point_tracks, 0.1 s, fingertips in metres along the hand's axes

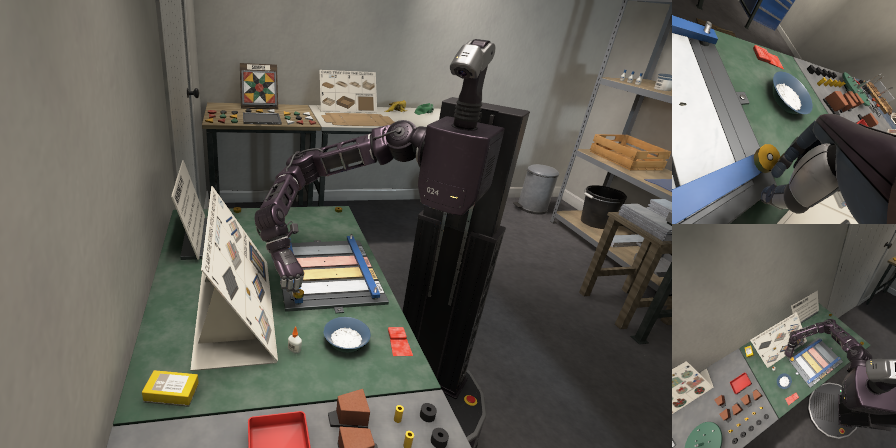R -117 178 1186, -10 89 45, 65 40 -64, 8, tips 12 16 105, 16 36 100, 5 36 62, -9 33 55, -18 33 50. Base. Camera 765, 7 -88 -46
0: (293.6, 251.0, 1.132)
1: (288.1, 287.2, 1.195)
2: (294.2, 292.3, 1.177)
3 thumb: (0.012, 0.016, 0.105)
4 index: (0.016, 0.036, 0.100)
5 middle: (0.005, 0.036, 0.062)
6 ring: (-0.009, 0.033, 0.055)
7 little: (-0.018, 0.033, 0.050)
base: (0.000, 0.000, 0.000)

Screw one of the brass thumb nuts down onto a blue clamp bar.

0: (299.6, 252.4, 1.136)
1: (291.9, 285.8, 1.209)
2: (304.1, 295.7, 1.174)
3 thumb: (0.012, 0.011, 0.105)
4 index: (0.013, 0.081, 0.102)
6 ring: (-0.009, 0.034, 0.055)
7 little: (-0.017, 0.033, 0.050)
